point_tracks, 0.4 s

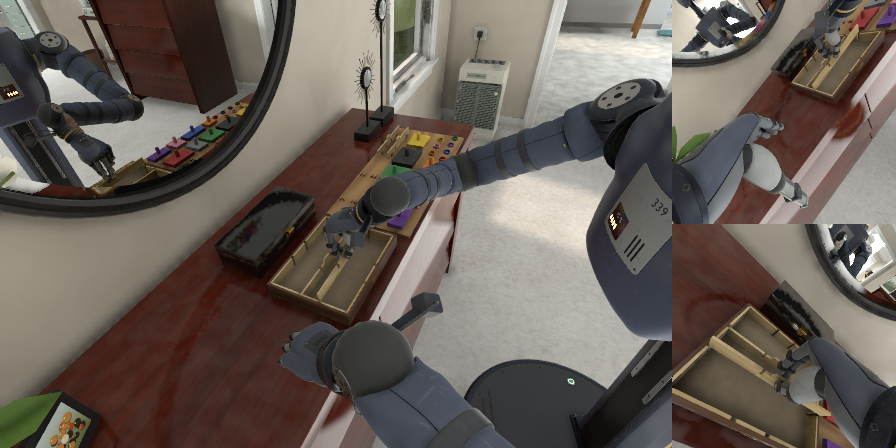R 17 65 851, 9 70 71, -88 -28 38, 1, tips 15 39 124, 24 55 125, 7 55 125, -10 43 56, -22 42 51. L -6 217 533, 9 76 65, 64 46 -62, 96, tips 15 12 123, 21 -106 124, 4 -106 125, -13 -107 122, -28 -104 102. Base. Camera 1461, -9 -75 -65
0: (338.2, 214.0, 0.766)
1: (346.5, 253.0, 0.847)
2: (338.4, 250.1, 0.855)
3: (0.015, 0.039, 0.124)
4: (0.024, 0.055, 0.125)
5: (0.007, 0.055, 0.125)
6: (-0.010, 0.043, 0.056)
7: (-0.022, 0.042, 0.051)
10: (322.0, 326.3, 0.455)
11: (358.6, 405.6, 0.498)
12: (306.9, 347.8, 0.569)
13: (0.015, 0.012, 0.123)
14: (0.021, -0.106, 0.124)
15: (0.004, -0.106, 0.125)
16: (-0.013, -0.107, 0.122)
17: (-0.028, -0.104, 0.102)
base: (0.000, 0.000, 0.000)

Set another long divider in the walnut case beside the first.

0: (338.2, 218.3, 0.770)
1: (346.5, 256.3, 0.852)
2: (338.8, 253.6, 0.860)
3: (0.017, 0.047, 0.122)
4: (0.023, 0.051, 0.124)
5: (0.006, 0.050, 0.123)
6: (-0.010, 0.043, 0.055)
7: (-0.021, 0.041, 0.051)
10: (322.1, 326.1, 0.456)
11: (358.7, 405.4, 0.498)
12: (307.0, 347.6, 0.569)
